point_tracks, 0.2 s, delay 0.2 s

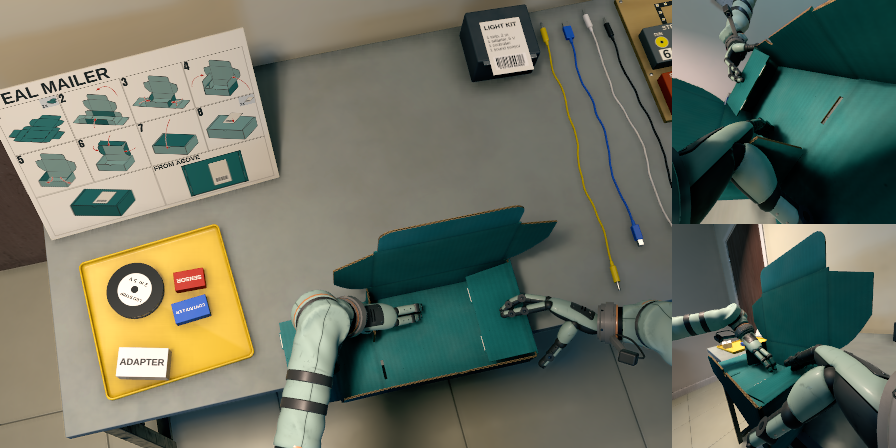R 306 183 1291, -73 58 36, -59 -80 9, 81, tips 13 -10 103, 18 90 104, 3 94 104. L 71 168 1375, -2 17 98, -98 19 -5, 81, tips 13 31 89, 18 -110 90, 4 -111 90. Base. Camera 2143, 0 -35 -94
0: (587.0, 295.5, 1.248)
1: (543.7, 361.8, 1.286)
2: (505.3, 311.2, 1.296)
3: (0.013, -0.010, 0.103)
4: (0.018, 0.090, 0.104)
5: (0.003, 0.094, 0.104)
10: (381.4, 317.0, 1.256)
11: (347.4, 326.6, 1.372)
12: (404.6, 315.3, 1.377)
13: (0.013, 0.031, 0.089)
14: (0.018, -0.110, 0.090)
15: (0.004, -0.111, 0.090)
base: (0.000, 0.000, 0.000)

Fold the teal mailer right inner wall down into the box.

0: (579.1, 283.4, 1.244)
1: (549.7, 352.1, 1.295)
2: (503.5, 312.9, 1.297)
3: (0.013, -0.005, 0.105)
4: (0.018, 0.084, 0.105)
5: (0.003, 0.085, 0.105)
10: (380.6, 319.0, 1.266)
11: (346.9, 328.9, 1.381)
12: (403.8, 317.8, 1.386)
13: (0.019, 0.023, 0.095)
14: (0.018, -0.108, 0.091)
15: (0.007, -0.107, 0.093)
